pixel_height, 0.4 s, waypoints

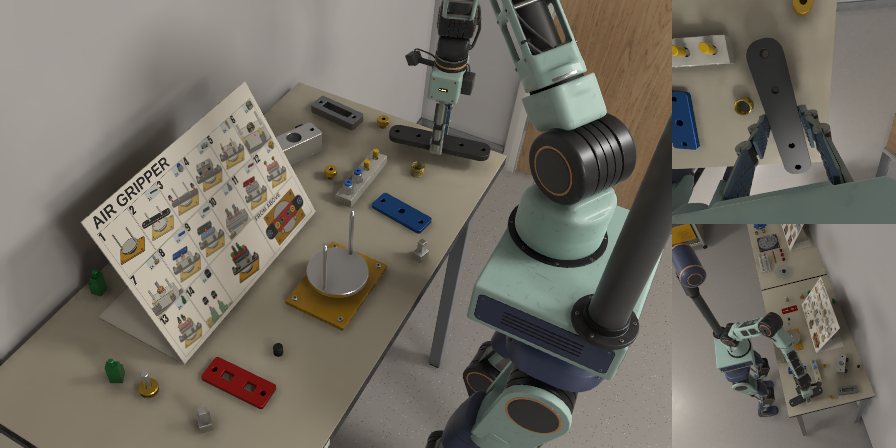R 235 997 1225, 0 100 0, 32 0 95, 47. Base. Camera 1054, 1 72 69, 100 -1 0

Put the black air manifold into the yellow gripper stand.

R427123175500456500492
